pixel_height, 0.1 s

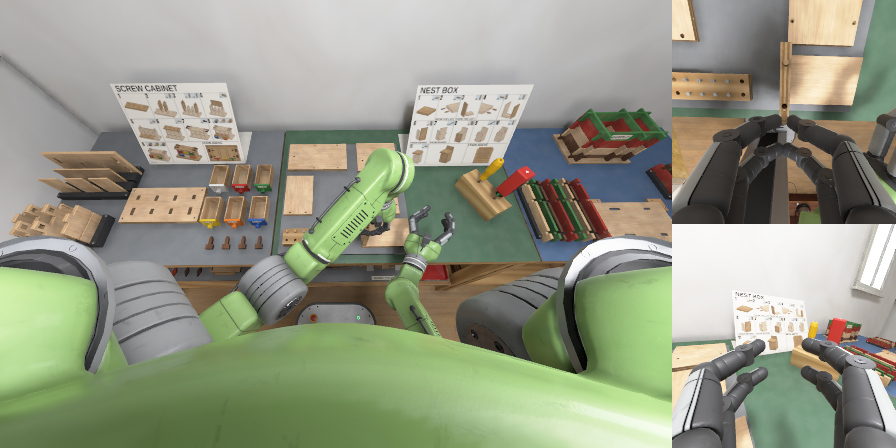R 292 588 298, 50 0 87, 85 -17 -49, 40, tips 18 -28 146, 18 28 146, -18 28 147, -18 -28 147. L 99 596 267, 0 100 0, 100 0 1, 3, tips 18 9 146, 18 -10 146, -18 -7 145, -18 5 146. Base. Head 0 65. Camera 786, 0 91 42, 100 0 0

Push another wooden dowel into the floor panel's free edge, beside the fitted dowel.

R434215199500500500501t500500500i500500500m500500499r500500499 L369226185500501500497t500494497i500510496m500508496r500492497 B500500500
